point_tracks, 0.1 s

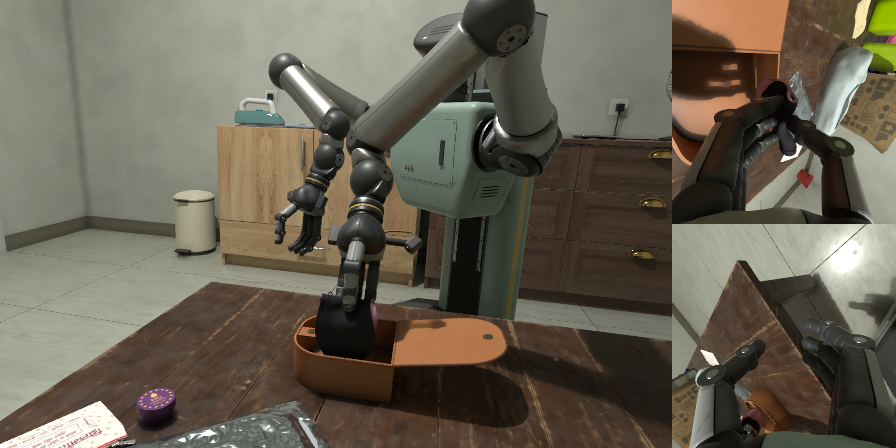R -113 45 1031, -41 90 -13, 64 39 67, 42, tips 0 -31 145, 23 29 147, 0 29 147, -23 29 147. L 21 118 628, -18 83 -53, -11 -55 -83, 5, tips 0 10 143, 23 -8 145, 0 -13 146, -23 -10 145. Camera 379, 3 -97 -23
0: (309.2, 197.3, 1.047)
1: (279.1, 237.0, 1.010)
2: (297.3, 246.2, 1.051)
3: (0.000, -0.031, 0.145)
4: (0.023, 0.029, 0.147)
5: (0.000, 0.029, 0.147)
6: (-0.023, 0.029, 0.147)
10: (361.3, 234.3, 0.691)
11: (348.8, 299.8, 0.617)
12: (350.3, 306.5, 0.638)
13: (0.000, 0.010, 0.143)
14: (0.023, -0.008, 0.145)
15: (0.000, -0.013, 0.146)
16: (-0.023, -0.010, 0.145)

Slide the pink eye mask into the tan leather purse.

0: (309.2, 197.3, 1.047)
1: (279.2, 237.0, 1.010)
2: (297.3, 246.2, 1.051)
5: (0.000, 0.029, 0.146)
10: (361.9, 233.1, 0.689)
11: (349.8, 300.5, 0.620)
12: (350.9, 305.5, 0.637)
13: (0.000, 0.006, 0.141)
14: (0.023, -0.008, 0.144)
15: (0.000, -0.008, 0.144)
16: (-0.023, -0.009, 0.145)
